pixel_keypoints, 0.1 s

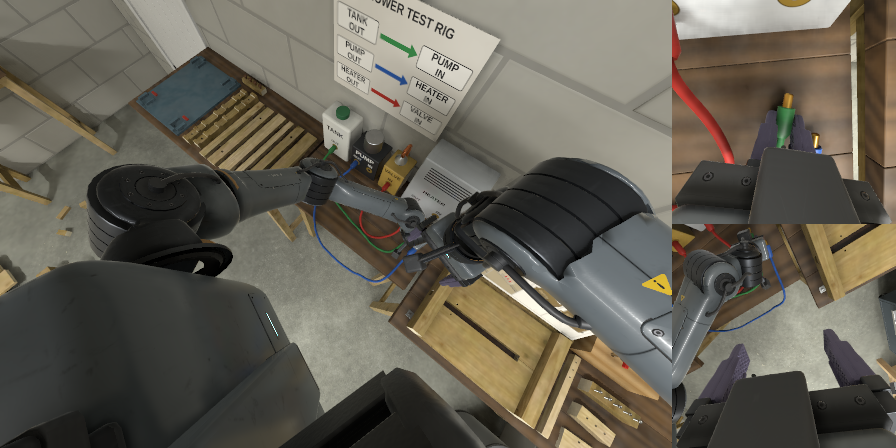R 192 66 451, 0 31 95, 52 81 -27, 94. L 300 51 879, 29 10 95, 57 78 -26, 19. Base. Camera 870, 0 -31 -95

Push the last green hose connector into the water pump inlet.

R625527500 L580510451580517461577511455 B500500500
